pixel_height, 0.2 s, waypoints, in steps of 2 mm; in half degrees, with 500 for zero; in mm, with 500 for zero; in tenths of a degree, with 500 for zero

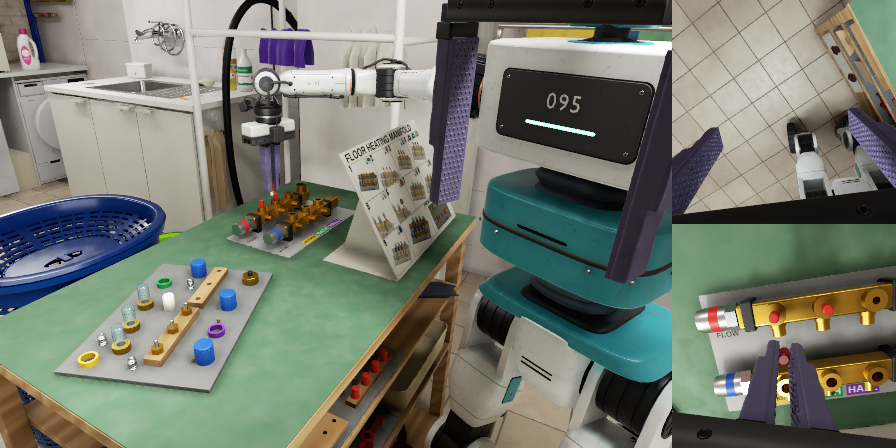R -163 403 1150, 0 100 -1, 74 1 68, 11. L 125 121 288, 0 100 0, -55 0 83, 128. Base. Camera 1328, 0 41 91, 100 -1 0

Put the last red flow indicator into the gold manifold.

R278179461500512499497 L522215604 B500500500
